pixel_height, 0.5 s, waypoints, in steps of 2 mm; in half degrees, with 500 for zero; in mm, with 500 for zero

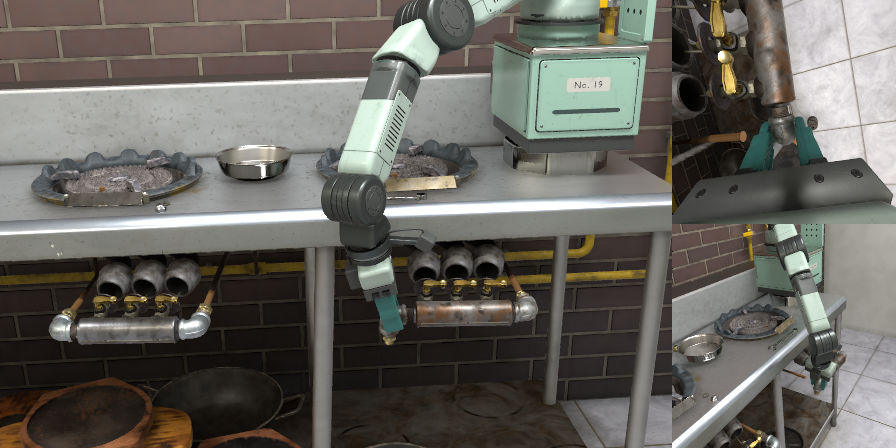R 76 543 1092, 26 95 19, 2 19 -98, 32. Camera 1256, -1 33 94, 100 2 0

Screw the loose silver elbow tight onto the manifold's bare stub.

R389315357504500501515
